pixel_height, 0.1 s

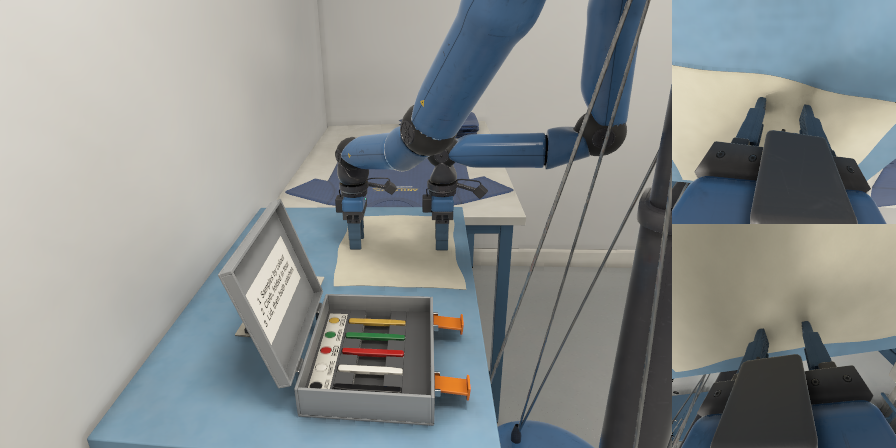R 219 565 1137, 0 100 0, 16 0 99, 50. L 14 565 1169, 0 100 0, 16 0 99, 50. Base. Camera 579, -3 41 91, 100 7 0

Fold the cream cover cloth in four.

R441241008500500500501 L356240009500500500500 B500500500
